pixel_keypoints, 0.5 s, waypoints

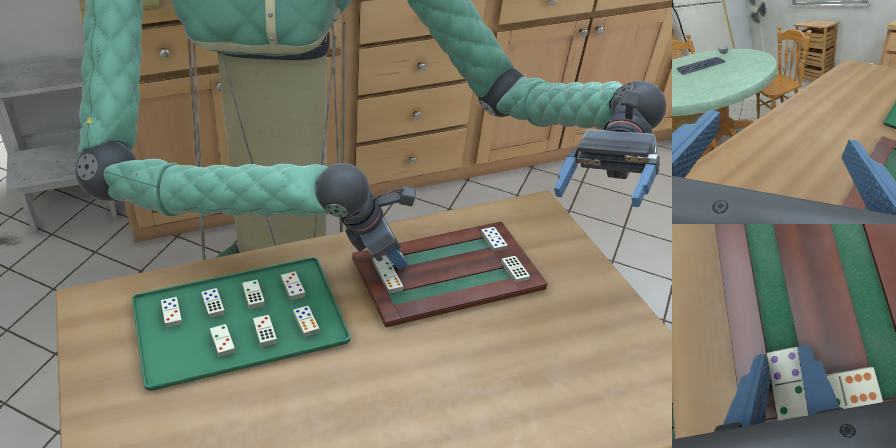R 111 58 1336, 48 54 69, 31 63 -71, 27. L 410 -50 1144, -50 72 -48, -78 -15 60, 110. Camera 1809, 1 -76 -65

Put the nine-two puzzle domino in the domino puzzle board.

R529488499551525504565561493 L783376500719444500801459500
